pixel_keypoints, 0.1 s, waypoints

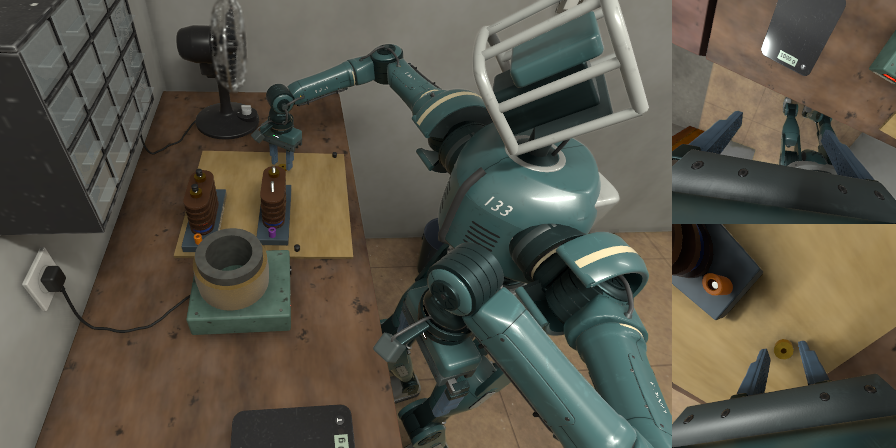R -159 -181 1276, -7 69 72, -88 -38 29, 41. L 122 200 607, -7 68 73, -30 -71 64, 110. Base. Camera 1747, 6 -69 -72

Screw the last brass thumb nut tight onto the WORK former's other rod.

R444362507454417507437407507 L606645502567652501606778500 B501500500
